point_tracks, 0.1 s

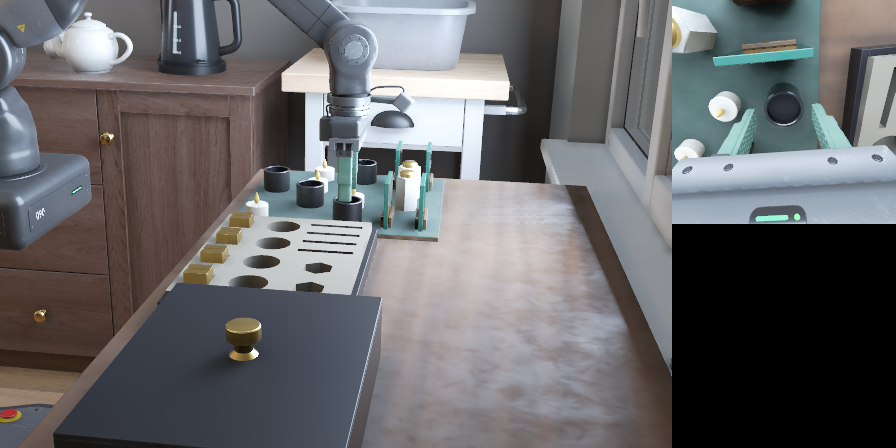R 19 -59 1412, -2 95 32, -14 31 -94, 61. Base. Camera 464, 1 -95 -32
0: (348.1, 112.8, 1.374)
1: (349.9, 179.7, 1.450)
2: (343.3, 193.7, 1.374)
base: (0.000, 0.000, 0.000)

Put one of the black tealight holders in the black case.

0: (347.9, 122.9, 1.378)
1: (349.6, 189.0, 1.455)
2: (343.0, 203.5, 1.378)
